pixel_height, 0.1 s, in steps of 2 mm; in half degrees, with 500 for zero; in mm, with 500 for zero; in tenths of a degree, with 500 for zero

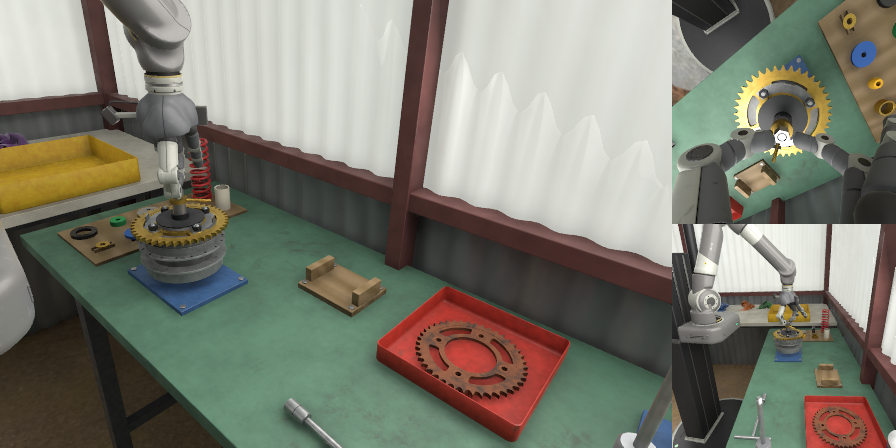R -280 310 758, 0 100 0, -21 0 98, 21, tips 0 -23 158, 30 124 157, 0 21 161, -30 125 157. Base. Camera 1243, 2 44 90, 100 -5 0

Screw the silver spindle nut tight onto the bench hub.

R176189467500451500499t500500500i500500500m500500500r500499500 B500500500
